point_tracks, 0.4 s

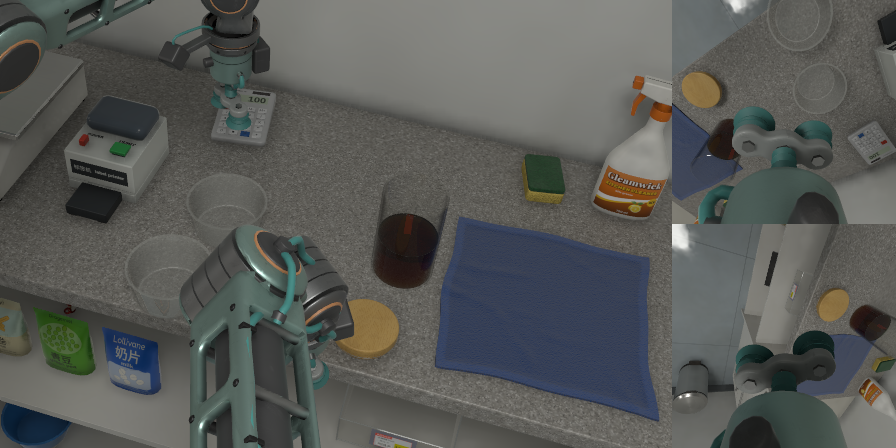R -30 134 905, 2 42 91, -27 -87 41, 40. L -137 -146 1131, -9 70 71, -49 -65 59, 40. Camera 1981, 8 -70 -71
0: (300.0, 313.5, 0.796)
1: (313.8, 378.7, 0.892)
2: (299.1, 325.1, 0.917)
10: (230.0, 31.5, 1.046)
11: (220.4, 97.6, 1.148)
12: (239.6, 123.9, 1.113)

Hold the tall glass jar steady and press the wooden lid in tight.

0: (286.2, 347.0, 0.835)
1: (310.4, 380.8, 0.946)
2: (303.9, 326.1, 0.958)
10: (288.1, 89.8, 1.060)
11: (274.0, 150.1, 1.162)
12: (294.6, 177.7, 1.127)
